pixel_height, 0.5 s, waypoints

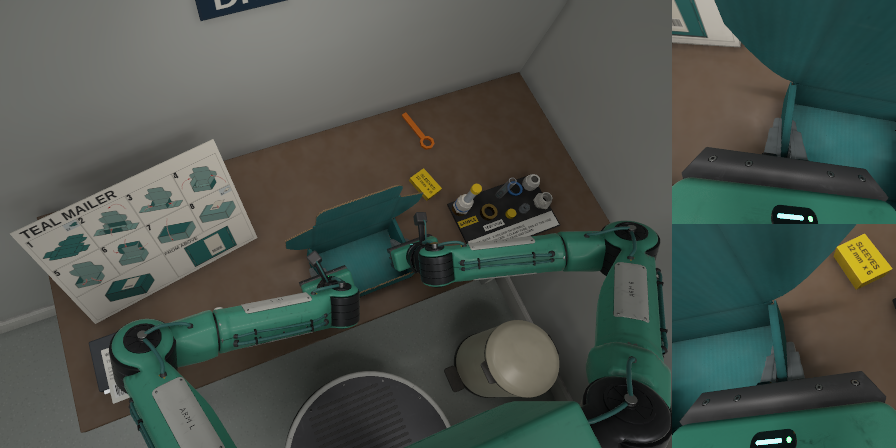R 242 1137 373, -21 84 51, 93 0 38, 9. L 38 1121 289, -22 82 53, 93 0 38, 8. Base. Camera 1163, 7 94 34, 100 -8 0

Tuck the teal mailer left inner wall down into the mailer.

R395243021504500502496 L313273024493499512499 B500500500
